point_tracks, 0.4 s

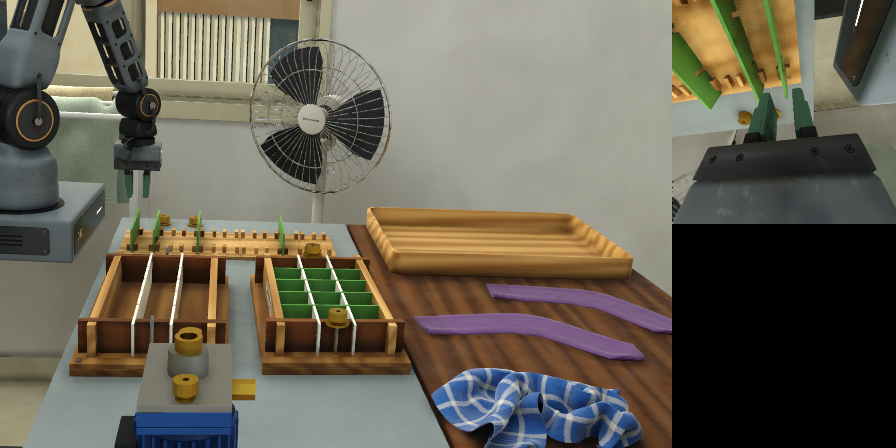R -425 -72 1841, -7 96 27, -99 -3 -13, 22. Base. Camera 563, 7 -96 -27
0: (137.2, 134.2, 1.809)
1: (147.1, 189.9, 1.844)
2: (126.8, 189.2, 1.839)
base: (0.000, 0.000, 0.000)

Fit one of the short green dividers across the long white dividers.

0: (137.1, 153.7, 1.821)
1: (146.8, 208.7, 1.856)
2: (126.7, 208.0, 1.850)
